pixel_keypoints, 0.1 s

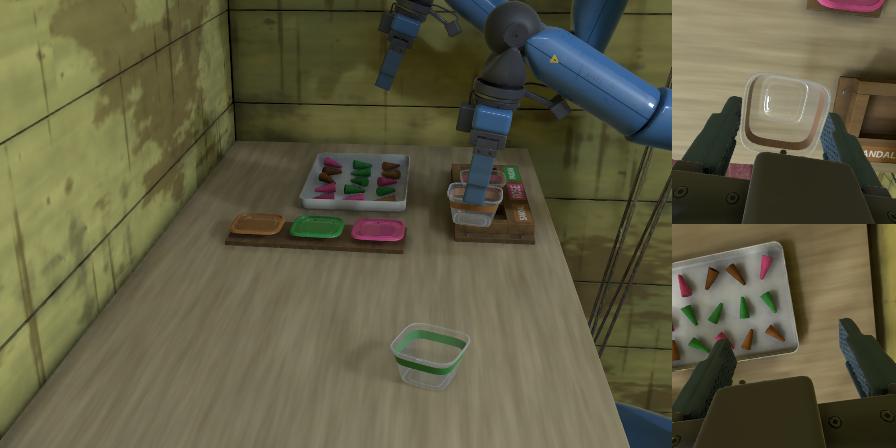R 96 -284 1589, -34 86 39, 11 -38 92, 94. L 201 -54 1184, -15 91 39, 22 -35 91, 73. Base. Camera 520, -1 -93 -38

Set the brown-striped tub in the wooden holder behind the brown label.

R571190500 L660311540643414537642442543 B500500500
